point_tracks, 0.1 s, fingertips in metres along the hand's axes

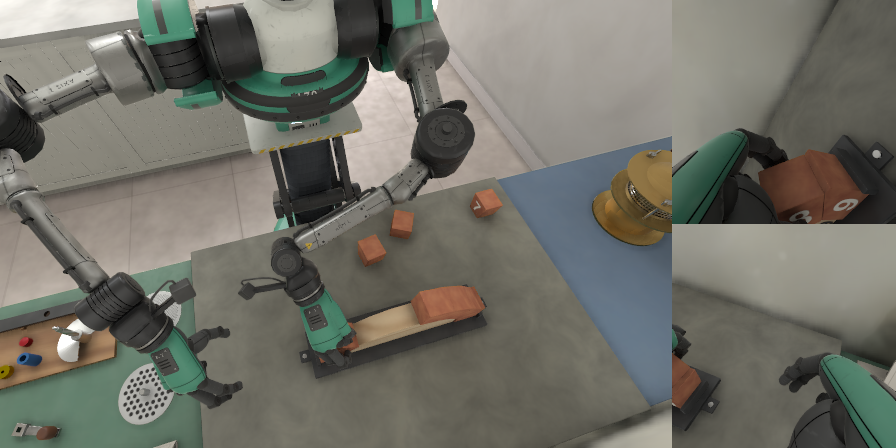R -193 242 578, 38 25 89, 28 88 -37, 77, tips 15 1 124, 24 93 126, 7 93 126, -10 40 66, -21 39 60. L 6 229 645, 42 44 80, -21 -81 55, 50, tips 15 -12 124, 24 -77 126, 6 -77 126, -10 -43 56, -22 -42 51. Base. Camera 759, -1 -51 -86
0: (170.6, 368.7, 0.471)
1: (222.4, 331.5, 0.596)
2: (231.1, 388.3, 0.560)
3 thumb: (0.015, 0.001, 0.124)
4 index: (0.024, 0.093, 0.126)
5 middle: (0.007, 0.093, 0.126)
6 ring: (-0.010, 0.040, 0.066)
7 little: (-0.021, 0.039, 0.060)
10: (308.8, 327.2, 0.550)
11: (334.2, 321.1, 0.665)
12: (341.9, 356.4, 0.626)
13 thumb: (0.015, -0.012, 0.124)
14 index: (0.024, -0.077, 0.126)
15 middle: (0.006, -0.077, 0.126)
16 ring: (-0.010, -0.043, 0.056)
17 little: (-0.022, -0.042, 0.051)
base: (0.000, 0.000, 0.000)

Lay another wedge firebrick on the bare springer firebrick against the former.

0: (170.6, 368.7, 0.471)
1: (222.4, 331.4, 0.596)
2: (231.1, 388.4, 0.560)
6 ring: (-0.010, 0.040, 0.065)
10: (308.8, 327.2, 0.550)
11: (333.5, 317.9, 0.669)
12: (342.6, 360.0, 0.622)
13 thumb: (0.015, -0.005, 0.124)
14 index: (0.024, -0.087, 0.126)
15 middle: (0.006, -0.086, 0.126)
16 ring: (-0.010, -0.041, 0.060)
17 little: (-0.022, -0.041, 0.053)
